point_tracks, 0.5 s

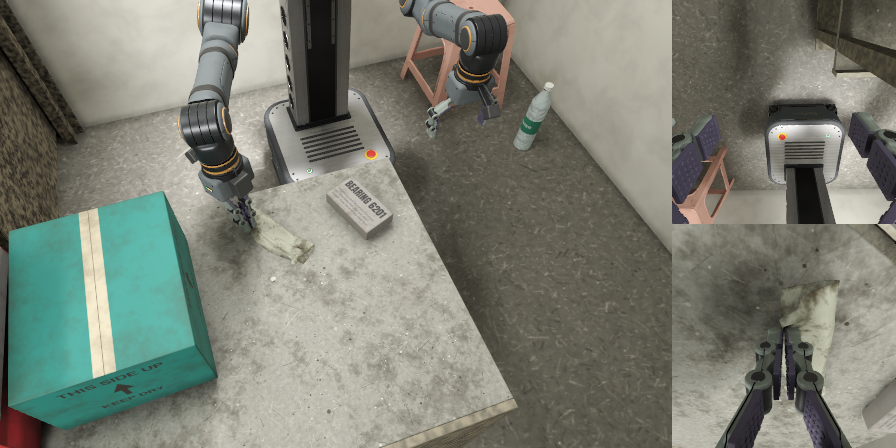R -169 -5 923, 14 64 75, 66 -63 42, 1. L 256 -202 1043, -1 54 84, -95 27 -18, 106. Camera 1590, 1 -55 -84
0: (225.9, 174.3, 0.832)
1: (241.2, 223.7, 0.918)
2: (249.5, 216.6, 0.927)
10: (468.6, 83.9, 0.942)
11: (428.3, 135.0, 1.031)
12: (481.8, 121.2, 1.054)

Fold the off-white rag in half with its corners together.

0: (227.8, 180.2, 0.840)
1: (245.5, 230.1, 0.922)
2: (253.3, 223.4, 0.930)
